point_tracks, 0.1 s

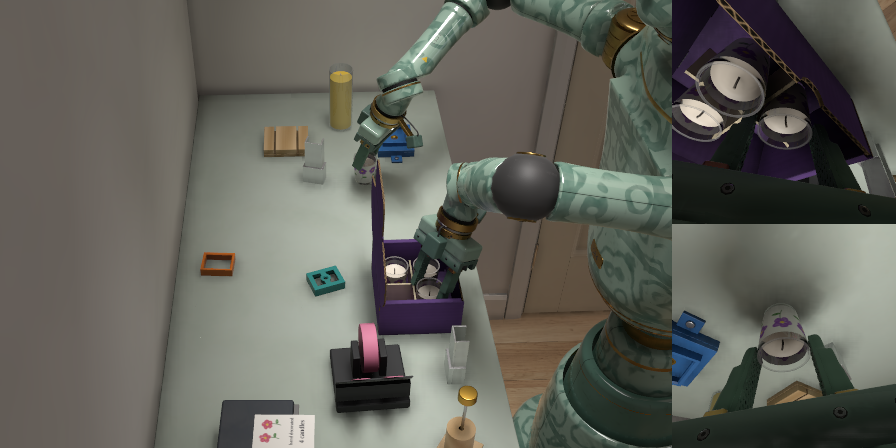R 62 -140 1858, -29 59 75, -55 54 -64, 47. L 164 113 1566, -28 84 46, 61 52 -60, 52. Base. Camera 1170, 0 -76 -65
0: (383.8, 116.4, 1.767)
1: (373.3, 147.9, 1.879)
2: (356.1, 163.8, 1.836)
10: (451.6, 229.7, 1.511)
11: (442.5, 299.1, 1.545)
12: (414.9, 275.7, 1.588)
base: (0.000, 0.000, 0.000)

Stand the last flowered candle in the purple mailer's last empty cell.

0: (385.3, 112.9, 1.760)
1: (374.0, 145.5, 1.870)
2: (358.2, 160.0, 1.831)
10: (452.4, 225.8, 1.505)
11: (443.3, 295.6, 1.538)
12: (415.5, 272.2, 1.581)
